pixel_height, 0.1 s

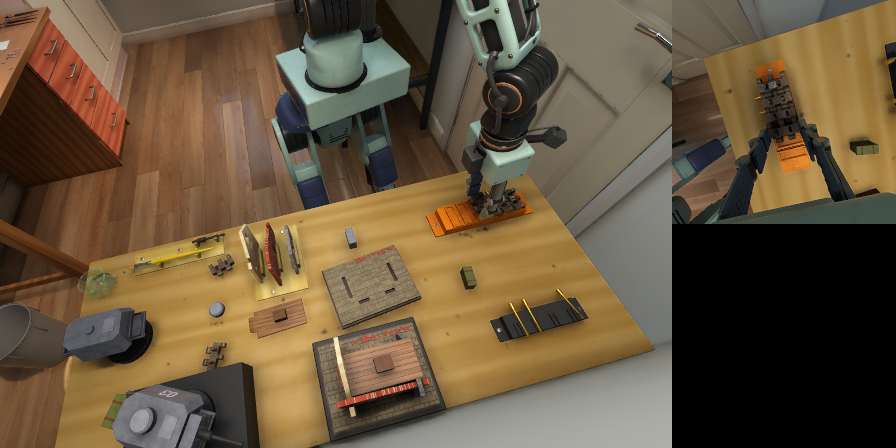R 253 553 376, 13 99 4, 23 0 -97, 49. Base. Camera 619, -7 86 51, 100 8 0

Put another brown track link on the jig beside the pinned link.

R479199064500500499490 B500500500
